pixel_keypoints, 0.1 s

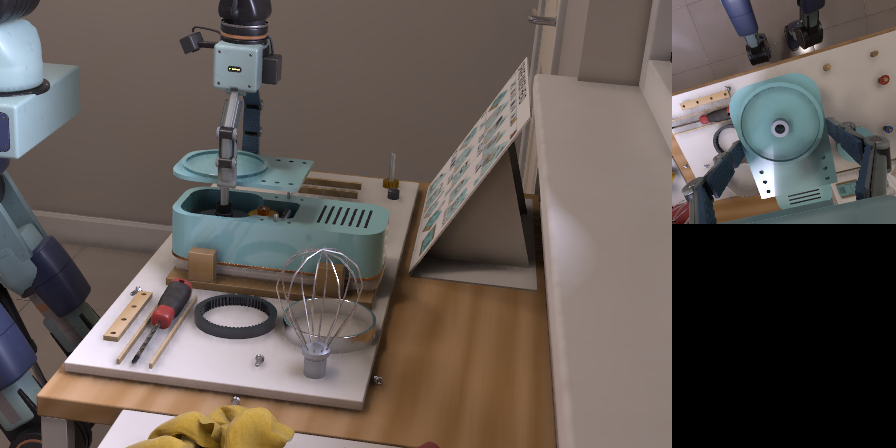R -136 -79 1525, -7 93 36, 16 -35 92, 127. Base. Camera 1366, 6 -93 -35

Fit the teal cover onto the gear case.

R406295501391441505414399497 B500500500
